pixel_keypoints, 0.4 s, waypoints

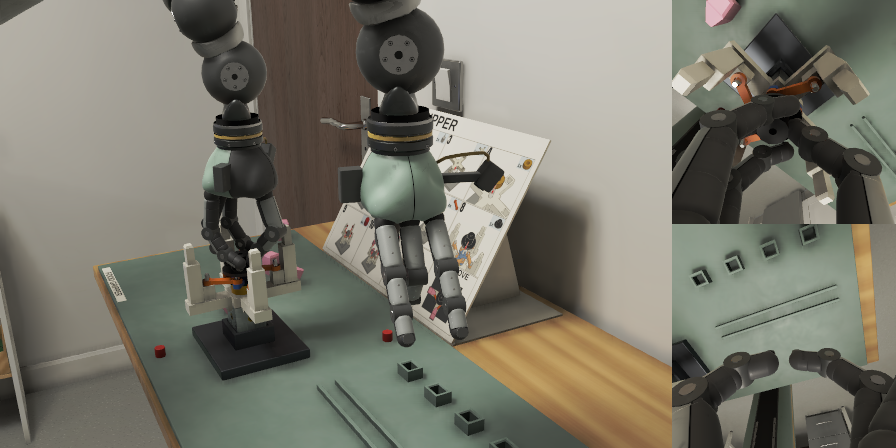R 63 69 714, 3 95 32, 18 31 -93, 8, tips 0 -13 129, 23 103 129, 0 12 131, -23 101 130. L -116 41 944, 2 95 33, 93 11 -36, 19, tips 0 10 142, 23 3 140, 0 -26 146, -23 3 140. Base. Camera 479, -4 -95 -32

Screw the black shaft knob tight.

R564427500560595503568614497t500500500i500500500m500500500r500502499 L401421500412560496405551502t500477486i500500500m500528492r500499500 B500500500
